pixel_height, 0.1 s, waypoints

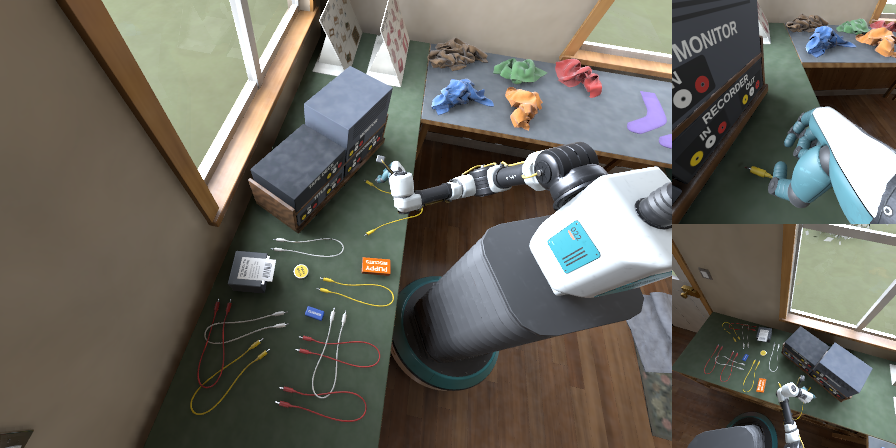R 210 966 750, -42 85 32, 60 -1 80, 12, tips 18 28 106, 17 66 108, 7 43 74, -10 40 66, -21 39 59. Base. Camera 1054, 3 88 48, 100 -3 0

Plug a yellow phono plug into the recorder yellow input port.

R381179065496500497501t500500501i500500500m500500499r500500500l500500500 B499499500
